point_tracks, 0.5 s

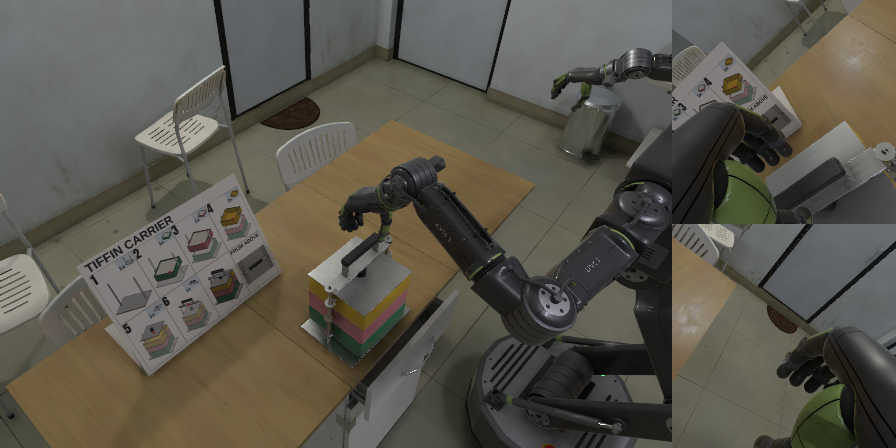R 701 -377 1545, -15 59 79, -69 -64 34, 55, tips 15 12 124, 21 81 126, 4 82 125, -13 82 121, -28 84 110. L 71 11 1070, 0 74 67, 71 47 -52, 47, tips 15 -16 124, 21 -78 126, 4 -78 126, -13 -78 121, -28 -81 110. Base. Camera 1058, 1 -72 -69
0: (585.4, 67.4, 1.449)
1: (574.3, 106.9, 1.532)
2: (553.7, 93.3, 1.557)
3: (0.015, 0.012, 0.124)
4: (0.021, 0.081, 0.126)
5: (0.004, 0.082, 0.125)
6: (-0.013, 0.082, 0.121)
7: (-0.028, 0.084, 0.110)
10: (371.2, 183.2, 0.990)
11: (380.6, 235.8, 1.053)
12: (357.0, 220.7, 1.088)
13: (0.015, -0.016, 0.124)
14: (0.021, -0.078, 0.126)
15: (0.004, -0.078, 0.126)
16: (-0.013, -0.078, 0.121)
17: (-0.028, -0.081, 0.110)
base: (0.000, 0.000, 0.000)

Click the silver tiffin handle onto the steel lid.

0: (585.9, 67.4, 1.449)
1: (574.8, 106.9, 1.531)
2: (554.1, 93.3, 1.557)
5: (0.004, 0.081, 0.125)
10: (422.8, 183.1, 0.938)
11: (434.0, 241.3, 0.995)
12: (398.7, 220.0, 1.042)
13: (0.015, -0.005, 0.124)
14: (0.021, -0.089, 0.126)
15: (0.004, -0.090, 0.125)
16: (-0.013, -0.090, 0.121)
17: (-0.028, -0.091, 0.109)
